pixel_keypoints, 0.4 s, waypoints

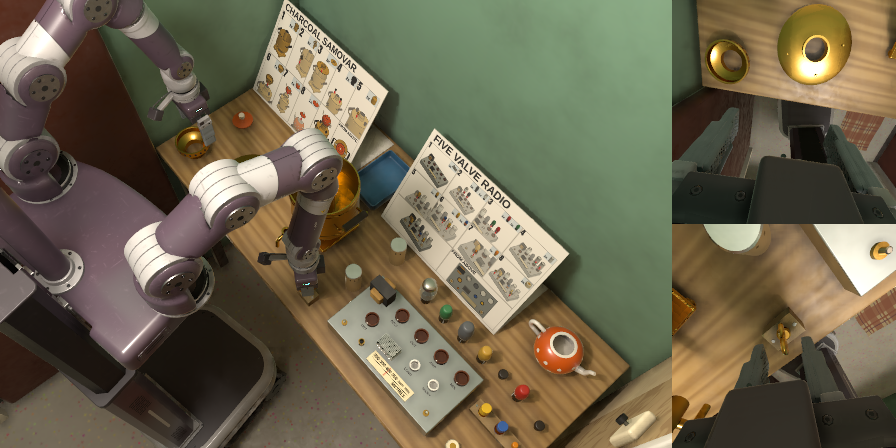R -71 141 1509, 1 47 88, 14 87 -47, 38. L -332 -236 1509, 2 47 88, 63 68 -38, 94. Base. Camera 1483, -2 -47 -88

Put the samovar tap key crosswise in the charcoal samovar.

R468562517468576516471609516 L350304500
